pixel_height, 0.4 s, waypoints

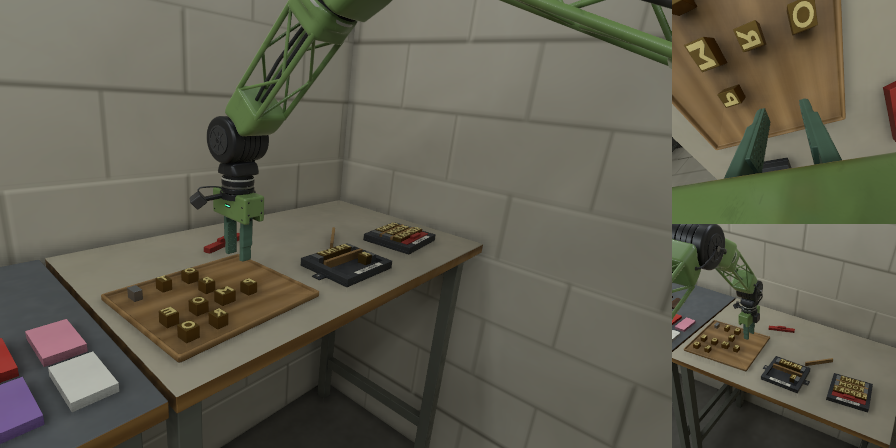R -178 343 806, 1 100 1, -74 0 68, 40. Base. Camera 395, 2 30 95, 100 -8 0

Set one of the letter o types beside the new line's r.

R188262045500498500499 B500500500
